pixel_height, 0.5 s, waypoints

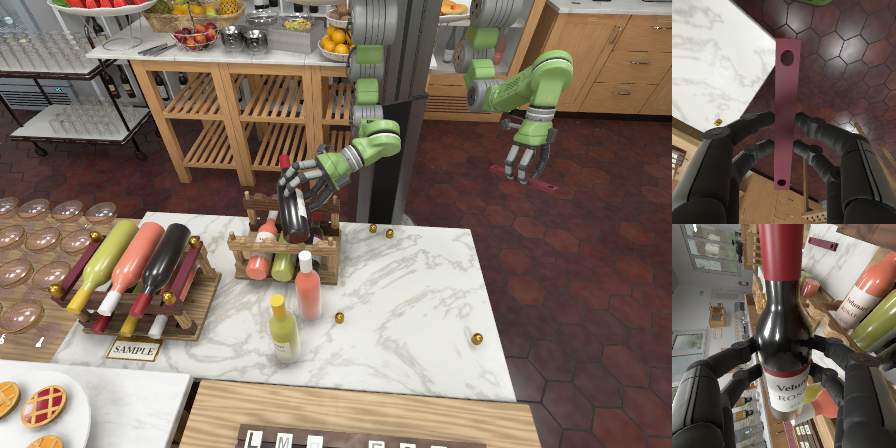R -102 533 593, -85 37 -38, 30 92 23, 49, tips 18 -32 145, 18 33 146, -18 34 146, -18 -32 146. L 495 566 709, 2 96 -27, 85 13 52, 19, tips 18 18 144, 18 -17 145, -18 -18 145, -18 18 145. Base. Camera 809, 0 73 69, 100 0 0

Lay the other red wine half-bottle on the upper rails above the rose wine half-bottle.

R266205212487528473485t500537483i500446471m500447472r500551472 L522175243500500500485t500498499i500503500m500502499r500498498 B500500500
